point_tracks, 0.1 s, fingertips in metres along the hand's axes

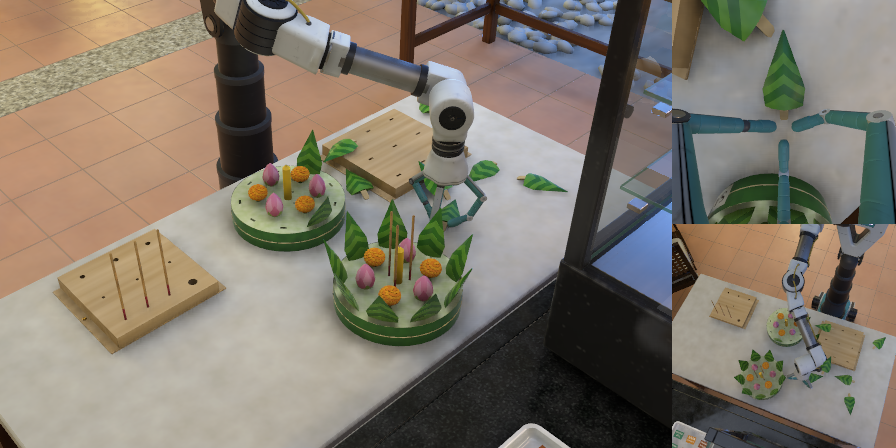R 208 22 1675, 1 79 62, 63 47 -61, 23, tips 0 -18 168, 16 9 168, -15 9 168. Base. Camera 1056, -1 -78 -62
0: (443.7, 185.1, 1.601)
1: (432.0, 229.0, 1.688)
2: (447.3, 239.3, 1.662)
3 thumb: (0.000, -0.018, 0.168)
4 index: (0.016, 0.009, 0.168)
5 middle: (-0.015, 0.009, 0.168)
base: (0.000, 0.000, 0.000)

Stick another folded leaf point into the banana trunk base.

0: (443.9, 185.9, 1.607)
1: (432.1, 229.6, 1.694)
2: (447.6, 239.9, 1.668)
5 middle: (-0.016, 0.009, 0.168)
